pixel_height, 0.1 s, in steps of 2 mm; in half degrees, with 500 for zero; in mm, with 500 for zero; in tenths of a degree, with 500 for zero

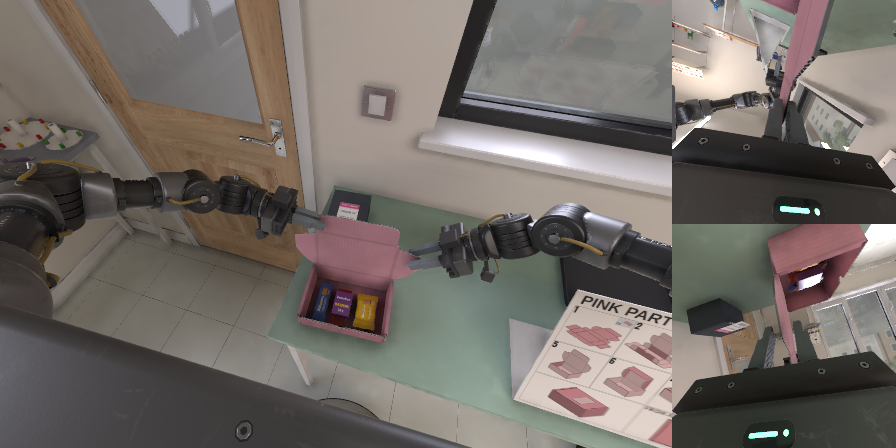R 182 591 345, -78 61 11, -22 -10 -97, 27. L -35 529 403, 95 18 -24, 23 10 97, 7. Base. Camera 1621, 0 80 60, 100 0 0

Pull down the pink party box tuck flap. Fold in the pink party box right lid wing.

R410258513500500500473 L321222546500500500494 B500500500
